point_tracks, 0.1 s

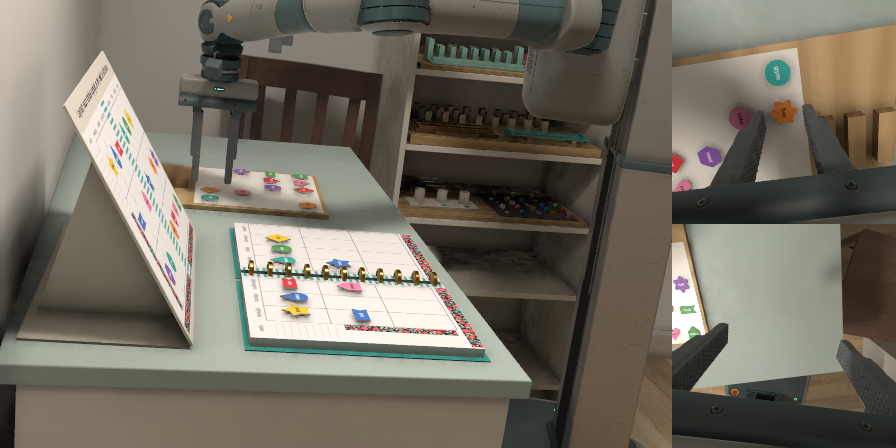R -110 -364 2055, -11 95 28, 12 -27 96, 128. L -213 -85 1748, -12 95 28, -99 -8 -13, 44. Base. Camera 478, 11 -95 -28
0: (286.2, -18.9, 2.021)
1: (274.0, 45.9, 1.984)
2: (286.3, 38.3, 2.125)
10: (216.5, 104.3, 1.714)
11: (191.7, 171.8, 1.743)
12: (229.5, 175.1, 1.752)
base: (0.000, 0.000, 0.000)

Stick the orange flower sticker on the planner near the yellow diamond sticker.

0: (286.0, -18.7, 2.021)
1: (273.7, 46.0, 1.985)
2: (286.1, 38.5, 2.126)
10: (216.0, 109.9, 1.716)
11: (191.2, 177.2, 1.745)
12: (228.9, 180.5, 1.754)
